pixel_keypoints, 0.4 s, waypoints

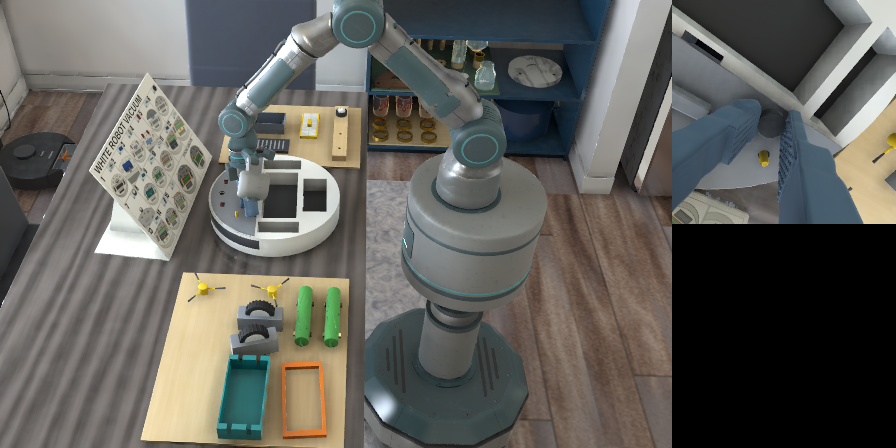R -210 -34 1910, 7 86 51, 37 46 -81, 22. Base. Camera 2103, 2 -74 -67

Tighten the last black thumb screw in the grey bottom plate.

R415415500416475498408482503 B500500500
